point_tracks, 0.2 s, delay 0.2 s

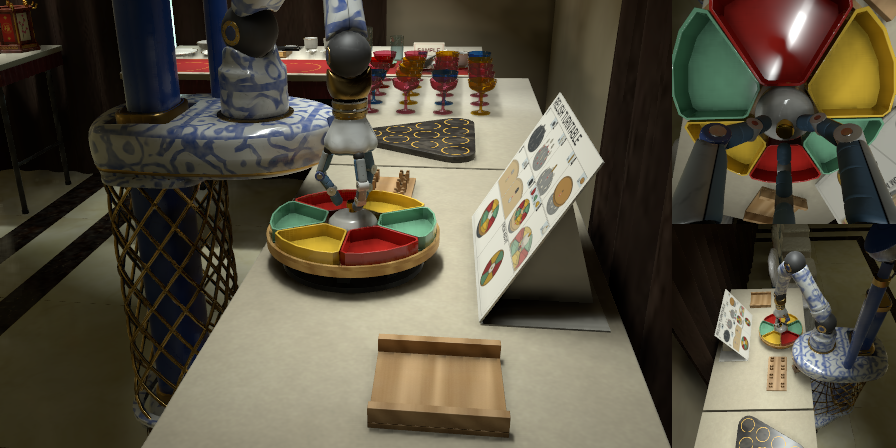R 29 -45 1260, 3 92 39, 98 4 -19, 34, tips 0 -25 146, 22 12 146, -21 13 146. Base. Camera 574, -2 -92 -39
0: (349.5, 131.5, 1.213)
1: (336.2, 197.0, 1.265)
2: (366.2, 198.1, 1.255)
3: (0.000, -0.025, 0.146)
4: (0.022, 0.012, 0.146)
5: (-0.021, 0.013, 0.146)
base: (0.000, 0.000, 0.000)

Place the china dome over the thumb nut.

0: (342.5, 93.2, 1.196)
1: (319.3, 161.8, 1.246)
2: (370.2, 161.3, 1.239)
3: (0.000, -0.045, 0.146)
4: (0.039, 0.023, 0.146)
5: (-0.039, 0.023, 0.146)
